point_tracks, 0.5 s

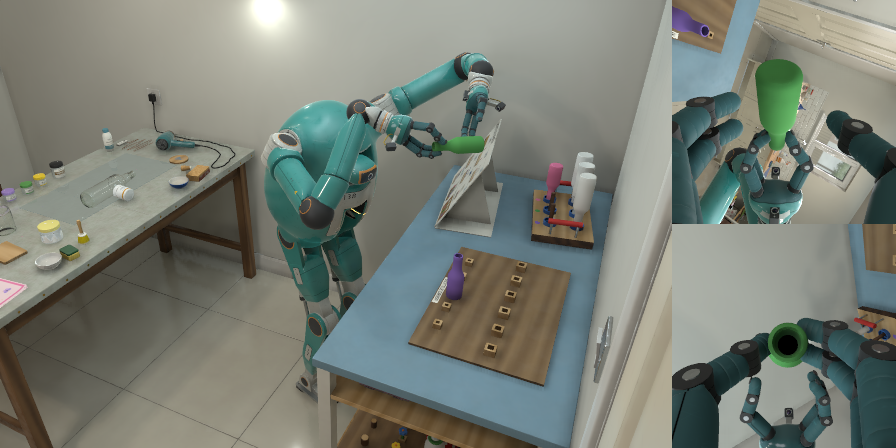R 279 -213 1545, 91 39 -10, -14 55 83, 16, tips 0 -15 145, 12 17 146, -12 19 147. L 384 -268 1595, -23 80 -55, 15 -53 -83, 66, tips 0 42 145, 12 -41 147, -12 -40 146. Base. Camera 1037, -1 -86 -51
0: (397.2, 127.2, 1.557)
1: (440.4, 139.4, 1.530)
2: (436.4, 148.3, 1.560)
3: (0.000, -0.015, 0.145)
4: (0.012, 0.017, 0.146)
5: (-0.012, 0.019, 0.147)
10: (476.8, 97.4, 1.661)
11: (478.5, 116.1, 1.559)
12: (467.8, 137.0, 1.630)
13: (0.000, 0.042, 0.145)
14: (0.012, -0.041, 0.147)
15: (-0.012, -0.040, 0.146)
base: (0.000, 0.000, 0.000)

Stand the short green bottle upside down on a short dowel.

0: (397.1, 127.2, 1.557)
1: (439.6, 141.2, 1.536)
2: (437.2, 146.5, 1.554)
3: (0.000, 0.006, 0.135)
4: (0.012, 0.000, 0.139)
5: (-0.012, 0.000, 0.139)
10: (481.7, 106.0, 1.652)
11: (479.1, 124.0, 1.550)
12: (468.5, 144.7, 1.622)
13: (0.000, 0.043, 0.145)
15: (-0.012, -0.041, 0.146)
